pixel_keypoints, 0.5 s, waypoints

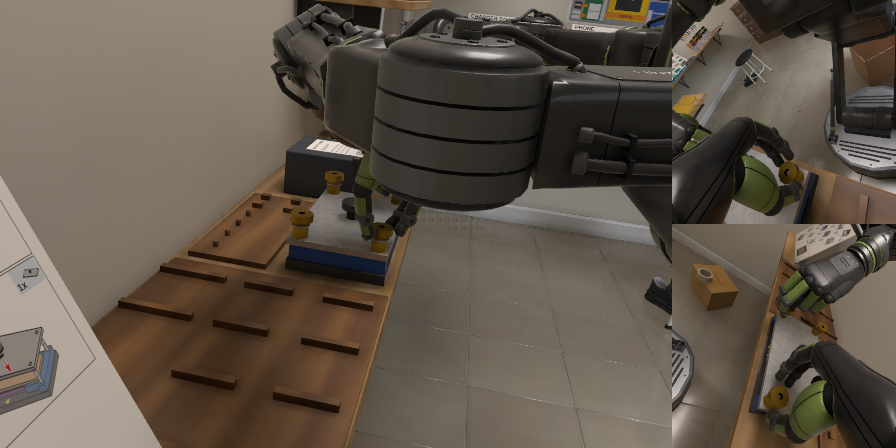R 90 -58 894, -9 93 35, -44 28 -86, 36, tips 15 21 124, 24 72 126, 6 72 126, -10 40 66, -22 40 59. L 55 1 726, -9 93 35, -83 13 -55, 26, tips 18 -25 124, 24 -66 125, 6 -66 124, -10 -43 56, -22 -42 51. Base. Camera 327, 10 -93 -35

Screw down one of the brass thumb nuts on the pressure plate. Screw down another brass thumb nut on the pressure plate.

R572312500569431502554445498t500500500i500500500m500500500r500500499l500500500 L559349502531507495559494509t497502500i500496500m500496501r500502504l500501504 B500500500
